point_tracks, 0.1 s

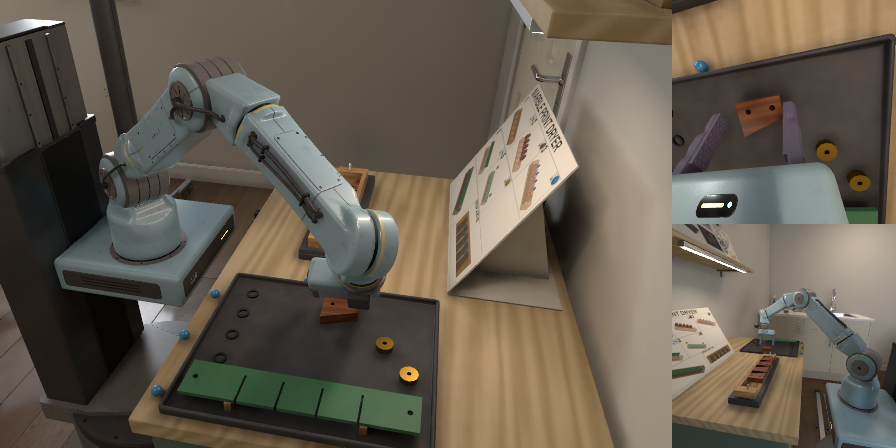R 43 114 813, 6 47 88, 99 10 -13, 69. Base. Camera 575, 2 -85 -53
0: (360.5, 264.6, 0.707)
1: (334.3, 291.5, 0.819)
2: (390.1, 298.3, 0.807)
base: (0.000, 0.000, 0.000)

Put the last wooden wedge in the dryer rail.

0: (360.0, 267.5, 0.712)
1: (334.0, 293.9, 0.823)
2: (389.5, 300.6, 0.812)
